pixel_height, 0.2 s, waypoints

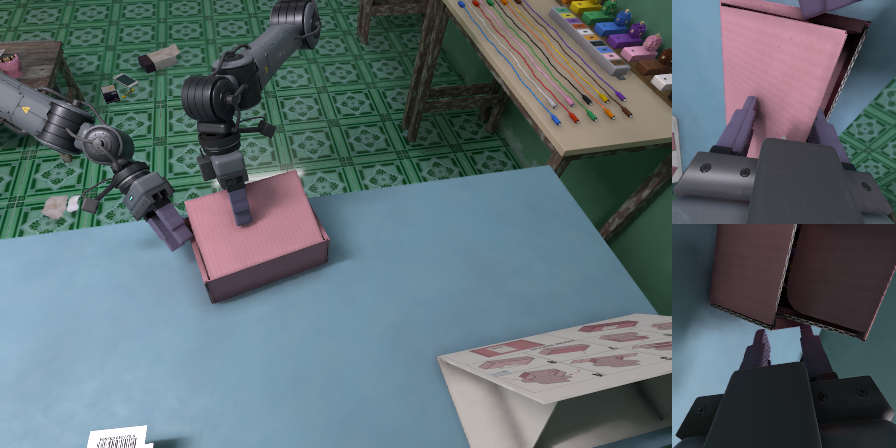R -254 674 467, 60 55 -58, 55 -81 -19, 37. L -146 633 512, 15 94 -32, -40 35 85, 61. Base. Camera 748, 5 79 61, 100 -6 0

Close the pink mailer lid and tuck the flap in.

R179241063502500504499 L236205108502500501533 B500500500
